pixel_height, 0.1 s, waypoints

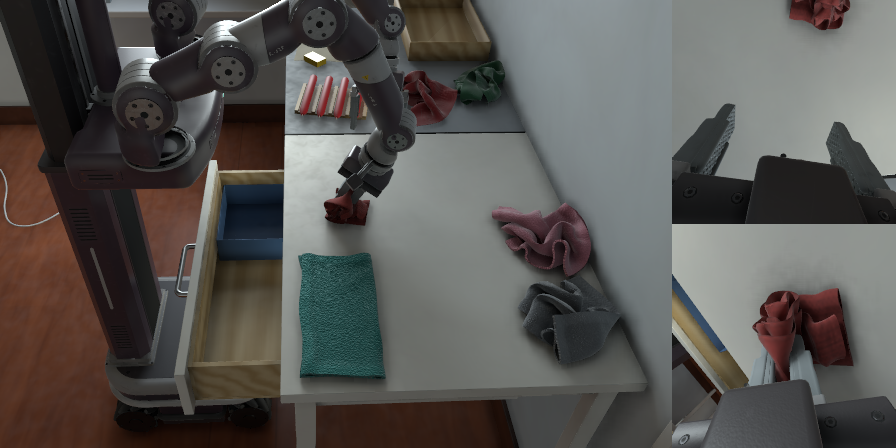R 36 843 999, -42 89 15, 85 45 -28, 15. L 108 773 1172, -5 94 -34, -98 2 20, 94. Base. Camera 1015, 1 67 74, 100 -2 0

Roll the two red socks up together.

R344198173500500500494 L376125243500501500499 B500500500
